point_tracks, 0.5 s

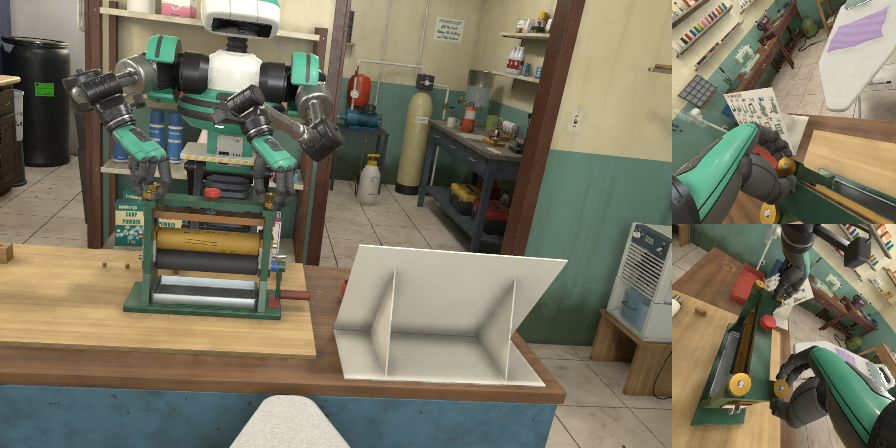R -387 -65 1187, -14 94 30, 95 21 -23, 23, tips 17 27 124, 24 67 125, 6 65 124, -10 41 59, -22 41 53. L -141 -48 1225, -12 94 30, -81 -27 51, 25, tips 14 -27 124, 24 -67 125, 6 -66 126, -10 -41 58, -22 -40 53. Base. Camera 630, 12 -94 -31
0: (149.6, 134.0, 1.151)
1: (138.3, 189.4, 1.192)
2: (156.7, 193.6, 1.182)
3: (0.017, 0.027, 0.124)
4: (0.024, 0.067, 0.125)
5: (0.006, 0.065, 0.124)
6: (-0.010, 0.041, 0.059)
7: (-0.022, 0.041, 0.053)
10: (274.1, 145.2, 1.188)
11: (261.2, 198.1, 1.236)
12: (277.0, 203.4, 1.213)
13: (0.014, -0.027, 0.124)
14: (0.024, -0.067, 0.125)
15: (0.006, -0.066, 0.126)
16: (-0.010, -0.041, 0.058)
17: (-0.022, -0.040, 0.053)
base: (0.000, 0.000, 0.000)

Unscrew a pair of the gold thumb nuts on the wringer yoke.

0: (150.5, 132.8, 1.152)
1: (148.6, 186.6, 1.214)
2: (148.4, 194.2, 1.163)
3: (0.016, 0.021, 0.124)
4: (0.024, 0.072, 0.126)
5: (0.006, 0.073, 0.125)
6: (-0.010, 0.041, 0.062)
7: (-0.020, 0.038, 0.057)
10: (274.2, 145.0, 1.189)
11: (271.2, 196.8, 1.254)
12: (267.3, 204.1, 1.199)
13: (0.015, -0.021, 0.124)
14: (0.024, -0.073, 0.125)
15: (0.006, -0.074, 0.125)
16: (-0.010, -0.041, 0.064)
17: (-0.022, -0.040, 0.056)
